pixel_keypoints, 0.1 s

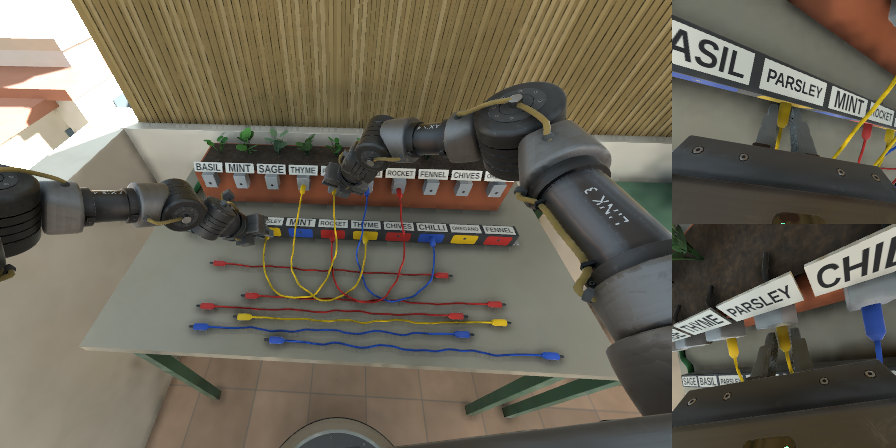R -1 -99 807, -28 17 94, 94 25 23, 19. L -200 29 793, 32 20 93, 94 -19 -29, 17. Base. Camera 649, 0 -67 -75

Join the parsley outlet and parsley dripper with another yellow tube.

R512427501490444500507451503 L402502499437511497422515502 B500500500
